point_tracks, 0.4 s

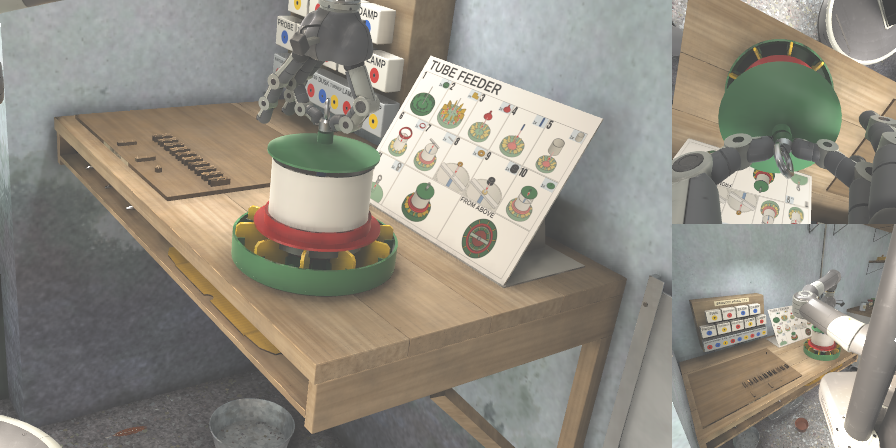R -16 -149 1269, -11 89 44, -80 -34 49, 16, tips 0 -22 158, 30 94 176, 0 18 160, -30 94 176. Camera 1433, 10 -91 -40
0: (333.6, 45.2, 1.216)
1: (334.1, 127.2, 1.260)
2: (315.1, 120.4, 1.278)
3: (0.000, -0.022, 0.158)
4: (0.030, 0.094, 0.176)
5: (0.000, 0.018, 0.160)
6: (-0.030, 0.094, 0.176)

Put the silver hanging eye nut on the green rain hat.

0: (333.2, 46.3, 1.216)
1: (334.6, 129.6, 1.256)
2: (314.3, 119.9, 1.283)
3: (0.000, -0.027, 0.158)
5: (0.000, 0.023, 0.160)
